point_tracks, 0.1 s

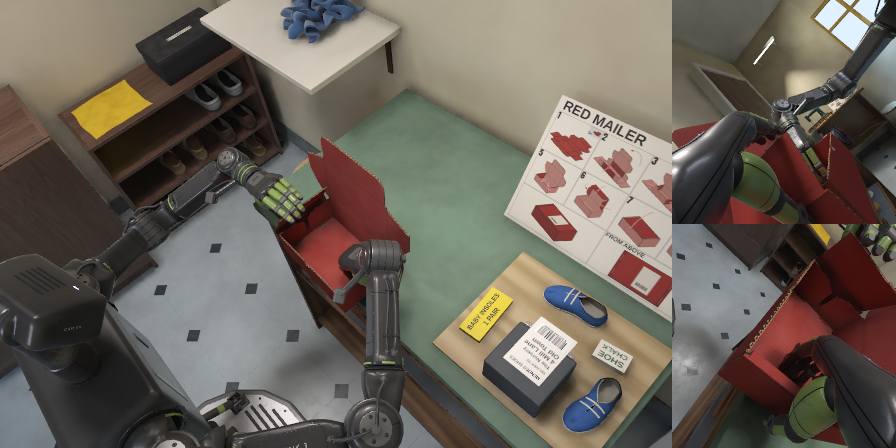R 59 132 1159, 27 57 78, -64 -50 59, 52, tips 15 14 124, 21 80 126, 4 81 125, -13 81 121, -27 83 110. L -107 -11 1183, 70 71 7, -18 8 98, 96, tips 16 15 122, 21 -105 125, 4 -106 125, -13 -107 122, -28 -104 102. Base. Camera 1025, -17 -59 -79
0: (347.9, 253.4, 1.066)
1: (372.1, 290.5, 1.138)
2: (350.8, 272.6, 1.180)
3: (0.015, 0.014, 0.124)
4: (0.021, 0.080, 0.126)
5: (0.004, 0.081, 0.125)
6: (-0.013, 0.081, 0.121)
7: (-0.027, 0.083, 0.110)
10: (251.3, 181.2, 1.174)
11: (286.4, 220.5, 1.240)
12: (291.1, 216.0, 1.126)
13: (0.016, 0.015, 0.122)
14: (0.021, -0.105, 0.125)
15: (0.004, -0.106, 0.125)
16: (-0.013, -0.107, 0.122)
17: (-0.028, -0.104, 0.102)
base: (0.000, 0.000, 0.000)

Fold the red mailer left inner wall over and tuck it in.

0: (348.5, 256.9, 1.077)
1: (373.9, 294.6, 1.145)
2: (352.2, 276.7, 1.191)
4: (0.021, 0.084, 0.126)
7: (-0.027, 0.083, 0.109)
10: (252.3, 182.7, 1.177)
11: (288.7, 222.5, 1.235)
12: (291.5, 215.7, 1.121)
13: (0.016, 0.012, 0.123)
14: (0.021, -0.106, 0.124)
17: (-0.028, -0.104, 0.103)
